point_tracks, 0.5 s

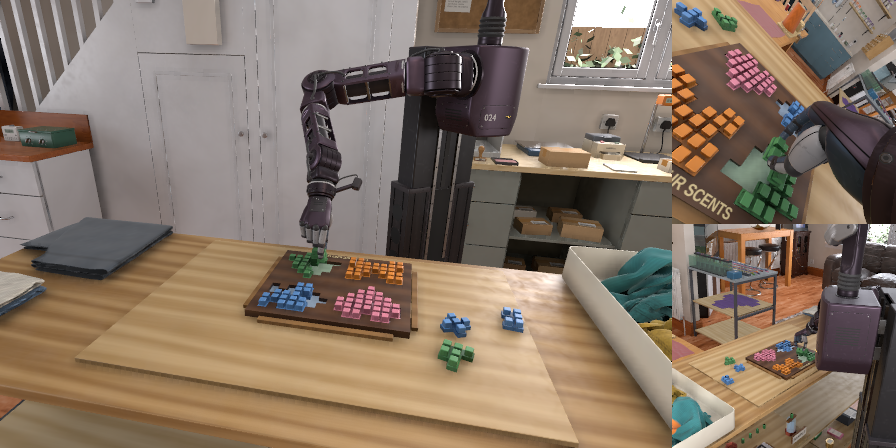R -30 58 870, -2 93 38, -14 37 -92, 16, tips 13 20 104, 13 58 105, 6 38 53, -9 36 47, -18 35 43. Base. Camera 444, 3 -93 -36
0: (321.6, 197.5, 0.824)
1: (322.8, 245.8, 0.886)
2: (319.9, 252.8, 0.853)
3: (0.013, 0.020, 0.104)
4: (0.013, 0.058, 0.105)
5: (0.006, 0.038, 0.053)
6: (-0.009, 0.036, 0.047)
7: (-0.018, 0.035, 0.043)
base: (0.000, 0.000, 0.000)

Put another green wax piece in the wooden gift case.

0: (318.4, 204.5, 0.831)
1: (318.6, 253.8, 0.883)
2: (316.5, 257.8, 0.864)
3: (0.014, 0.032, 0.101)
4: (0.014, 0.046, 0.102)
6: (-0.009, 0.035, 0.047)
